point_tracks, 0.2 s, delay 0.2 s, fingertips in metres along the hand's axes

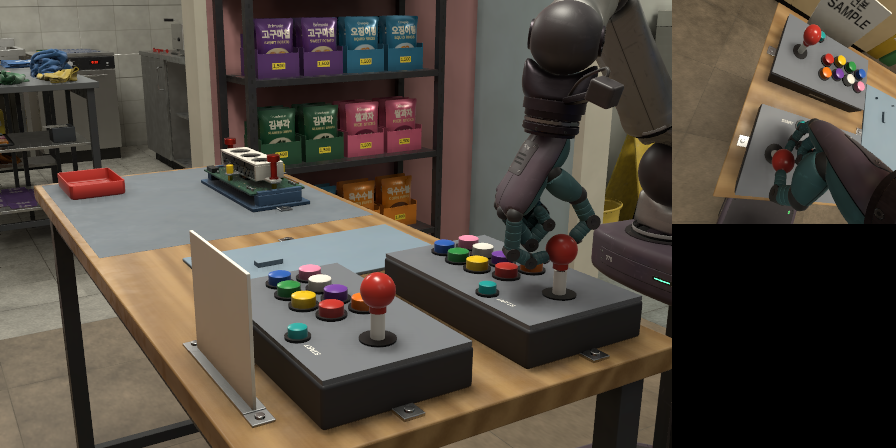R 254 34 859, 51 81 31, -85 53 1, 17, tips 17 24 106, 17 68 108, 7 45 63, -10 42 56, -22 42 51. Camera 363, -1 -96 -28
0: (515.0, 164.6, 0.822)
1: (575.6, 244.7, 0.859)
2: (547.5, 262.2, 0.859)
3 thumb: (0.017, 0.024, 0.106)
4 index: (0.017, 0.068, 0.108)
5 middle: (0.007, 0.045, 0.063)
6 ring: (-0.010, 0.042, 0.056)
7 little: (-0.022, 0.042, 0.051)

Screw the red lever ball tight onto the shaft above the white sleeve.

0: (526.9, 155.7, 0.872)
1: (572.2, 252.7, 0.847)
2: (557.3, 257.8, 0.864)
3 thumb: (0.017, 0.035, 0.103)
4 index: (0.019, 0.054, 0.102)
6 ring: (-0.011, 0.042, 0.057)
7 little: (-0.021, 0.041, 0.052)
